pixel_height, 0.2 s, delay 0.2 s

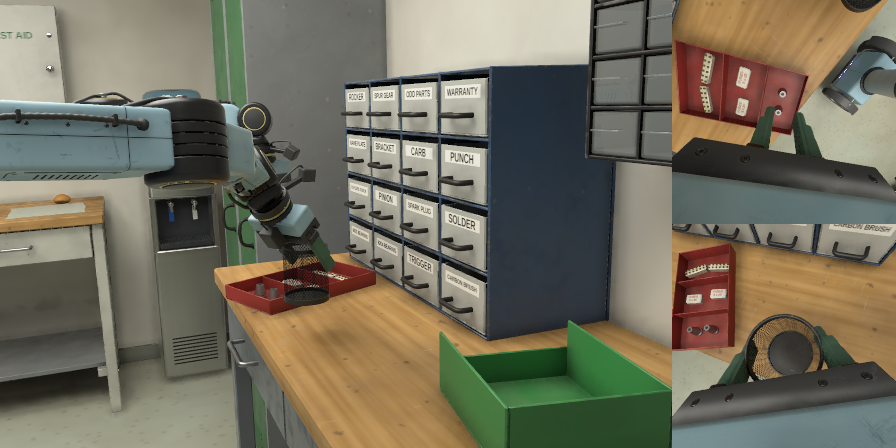R -57 275 1107, 40 80 45, 75 0 -66, 79. L -149 239 1316, 8 99 -10, -74 0 -67, 27. Camera 420, -1 19 98, 100 4 0

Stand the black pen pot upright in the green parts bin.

R338245182500511500491 L268219181
